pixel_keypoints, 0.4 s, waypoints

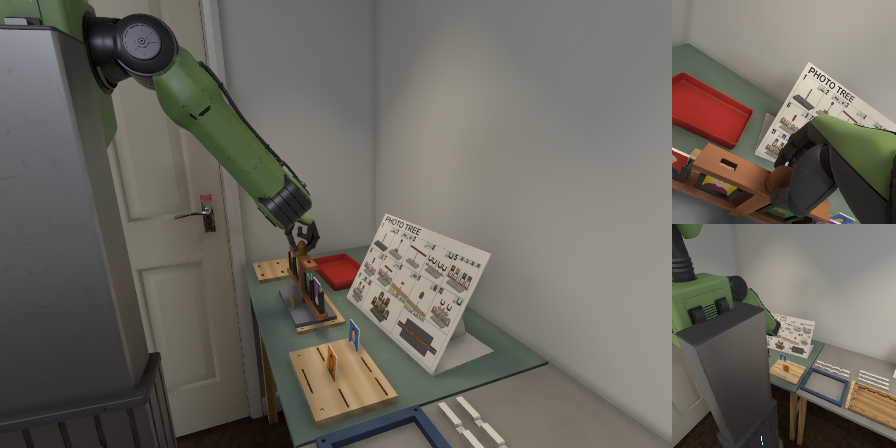R -101 68 1063, 4 97 26, 98 -9 20, 21, tips 14 28 124, 24 64 125, 6 64 125, -10 43 56. Base. Camera 558, -3 -96 -28

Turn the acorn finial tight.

R463474500456534499473531501t500495500i500505500m500505500r500499501 B500500500
